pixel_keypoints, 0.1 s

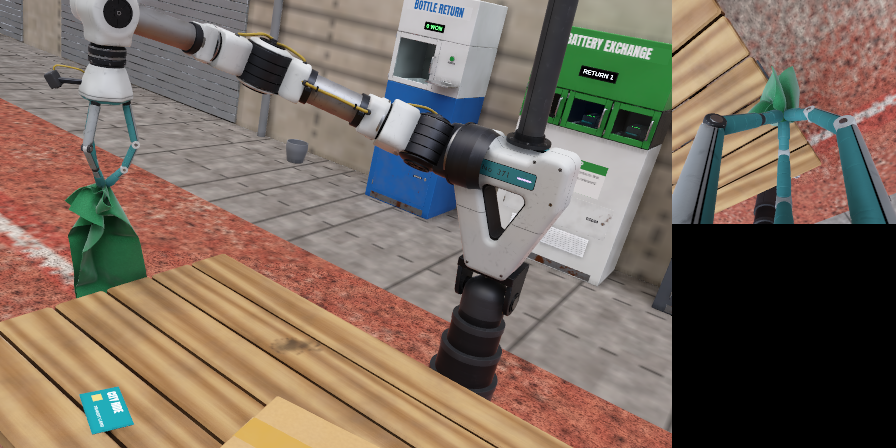R -414 -78 1064, -17 92 36, 17 -34 93, 1, tips 0 -8 198, 6 2 200, -5 3 200. Base. Camera 589, 17 -92 -36

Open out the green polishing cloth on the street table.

R271334500264436496273430504t500512496i481491491m519490491 B500500500
